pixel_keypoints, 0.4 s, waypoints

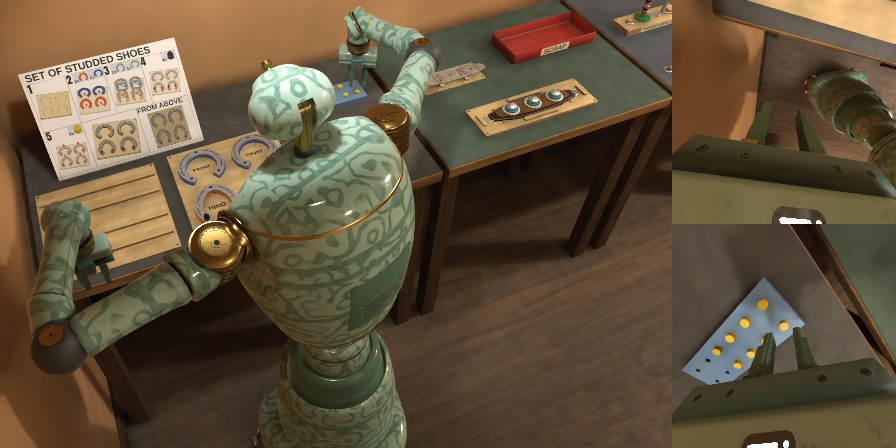R 66 -438 1992, 0 65 76, 99 9 -8, 26. L -533 126 1438, 2 64 77, 92 -30 23, 35. Base. Camera 1303, -1 -64 -77

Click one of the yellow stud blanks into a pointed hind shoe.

R521243507513291507527293507 L245534500 B500500500
